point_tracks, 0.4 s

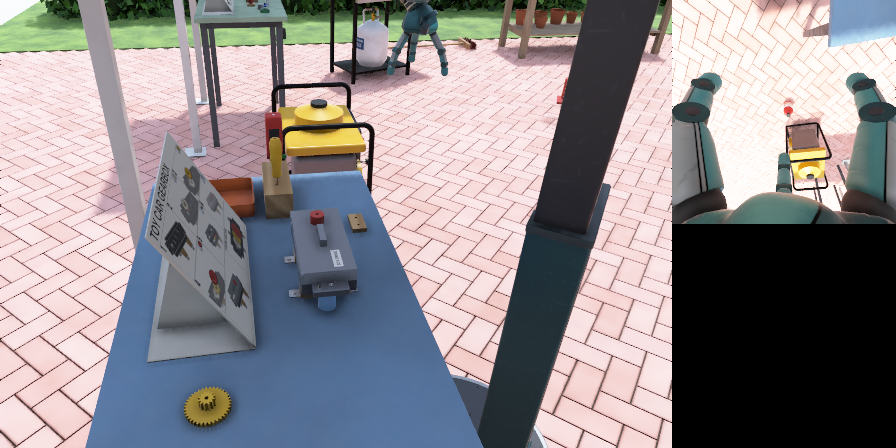R 223 -441 1503, -1 84 54, -87 -28 41, 148, tips 0 -84 153, 73 42 153, -73 42 153. Base. Camera 727, 1 -84 -54
0: (419.0, 20.0, 1.439)
1: (443.4, 69.8, 1.469)
2: (387.5, 60.5, 1.538)
3: (0.000, -0.084, 0.153)
4: (0.073, 0.042, 0.153)
5: (-0.073, 0.042, 0.153)
base: (0.000, 0.000, 0.000)

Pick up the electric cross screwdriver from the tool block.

0: (415.6, 21.1, 1.443)
1: (439.1, 71.0, 1.479)
2: (383.1, 60.2, 1.541)
3: (0.000, -0.081, 0.153)
4: (0.071, 0.041, 0.153)
5: (-0.071, 0.041, 0.153)
